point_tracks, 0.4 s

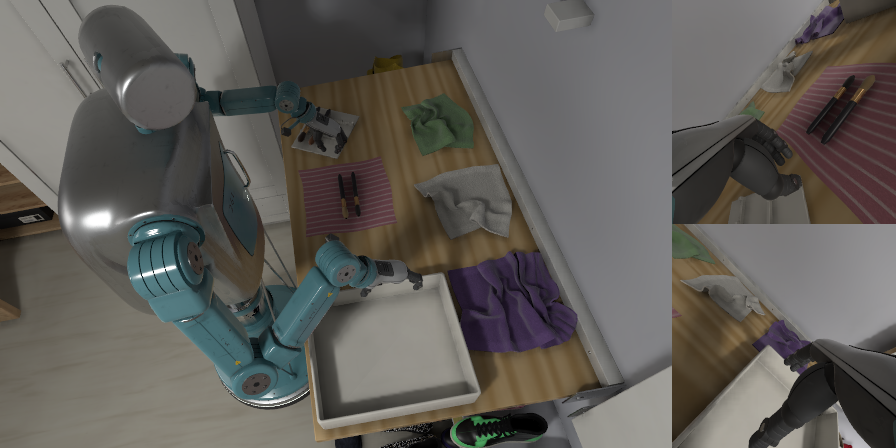R 122 145 1041, 10 54 84, 98 -21 1, 96, tips 15 -12 123, 21 106 124, 4 106 125. L -18 -236 1424, 8 53 84, -99 -4 12, 25, tips 15 -27 124, 21 -67 125, 4 -67 125. Base. Camera 1915, -11 -54 -84
0: (388.4, 262.0, 0.941)
1: (363.8, 291.8, 1.041)
2: (413.3, 281.0, 1.042)
3: (0.015, -0.012, 0.123)
4: (0.021, 0.106, 0.124)
5: (0.004, 0.106, 0.125)
10: (325.6, 119.9, 1.323)
11: (322.2, 147.4, 1.427)
12: (336.5, 147.7, 1.421)
13: (0.015, -0.027, 0.124)
14: (0.021, -0.067, 0.125)
15: (0.004, -0.067, 0.125)
base: (0.000, 0.000, 0.000)

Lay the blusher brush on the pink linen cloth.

0: (388.4, 262.0, 0.941)
1: (363.8, 291.8, 1.041)
2: (413.4, 281.1, 1.042)
10: (321.1, 106.1, 1.355)
11: (317.8, 133.1, 1.461)
12: (331.4, 134.8, 1.453)
14: (0.021, -0.066, 0.125)
